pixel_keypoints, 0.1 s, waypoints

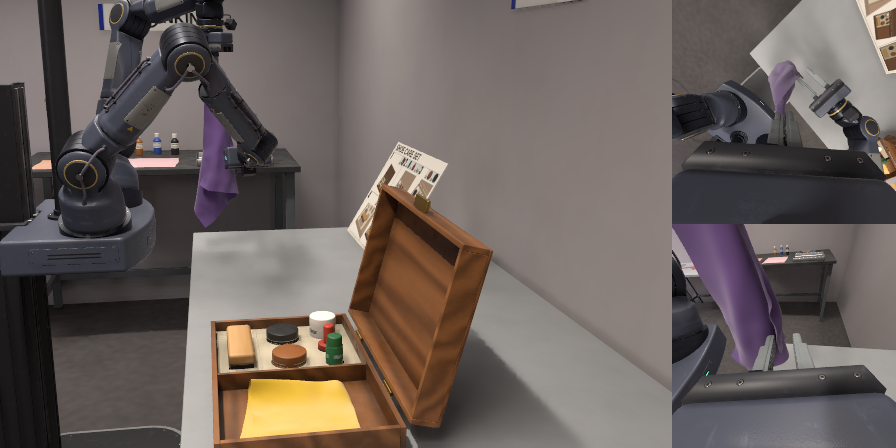R -254 -155 1851, -34 12 93, 94 -8 35, 25. L -319 -367 1806, -1 97 24, 83 14 -53, 2. Base. Camera 1366, 1 -97 -24

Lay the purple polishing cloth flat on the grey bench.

R412395505394410505411409505 L374214500378286501374286499 B500500500
